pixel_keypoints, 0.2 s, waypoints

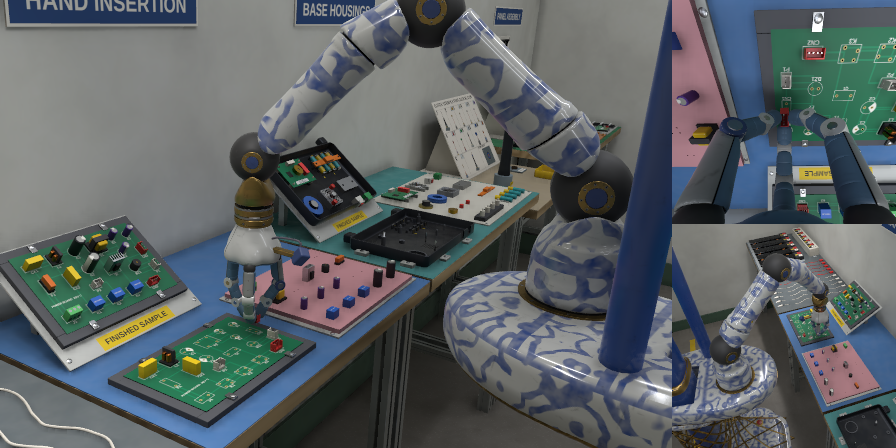R -135 139 1087, -5 95 31, -88 10 -47, 8, tips 0 -12 147, 11 7 147, -10 6 147. Base. Camera 510, 5 -95 -31

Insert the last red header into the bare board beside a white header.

R417530500421632498410635501t500505498i494496497m504499498 B500500500
